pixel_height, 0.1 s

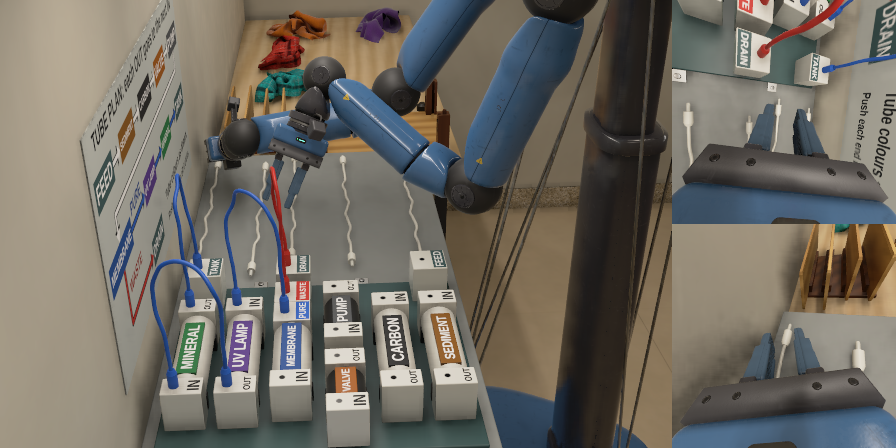R -279 797 1800, -34 50 80, 93 5 36, 29. L -120 697 1380, -39 83 -39, -92 -39 7, 29. Base. Camera 848, -1 48 88, 100 3 0

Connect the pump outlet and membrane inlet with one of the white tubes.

R218157033501499500500 L277196151 B500500500
